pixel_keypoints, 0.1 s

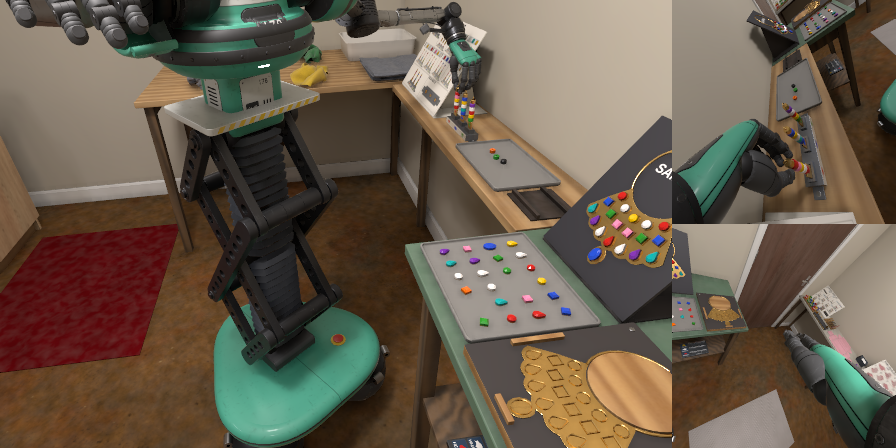R -222 -162 394, 4 83 55, 70 37 -61, 30, tips 55 104 74, 27 143 97, 5 153 102, -18 145 97, -40 123 85. L 388 -428 1379, 4 83 55, -43 -48 76, 11, tips 13 -31 124, 22 -60 127, 4 -55 124, -13 -52 122, -28 -54 109. Base. Camera 1334, -4 -84 -55

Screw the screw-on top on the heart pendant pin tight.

R196078500244225497261234504t500500500i500500500m500500499r500500500l500500500 L626236501615293503628298498t501506500i499491499m500489501r500488500l499487500 B500500500
